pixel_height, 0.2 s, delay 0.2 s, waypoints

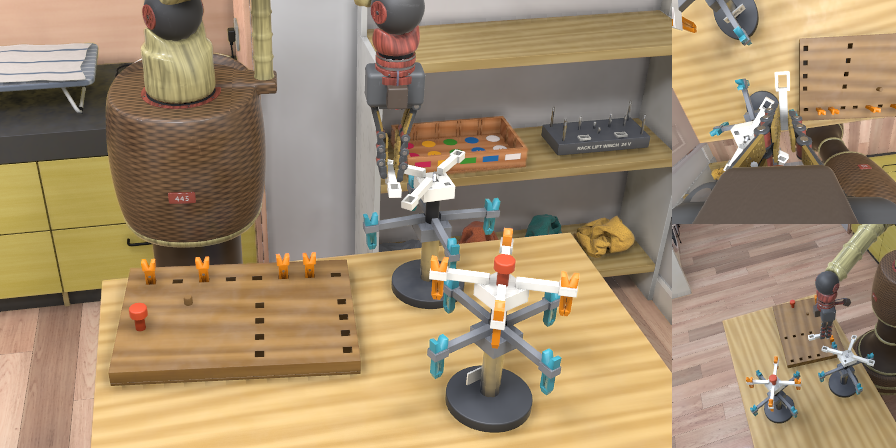R 92 746 1351, -1 100 -1, -100 -1 -6, 11. Camera 1059, 0 54 84, 100 0 0

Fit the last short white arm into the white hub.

R406159321500482499496
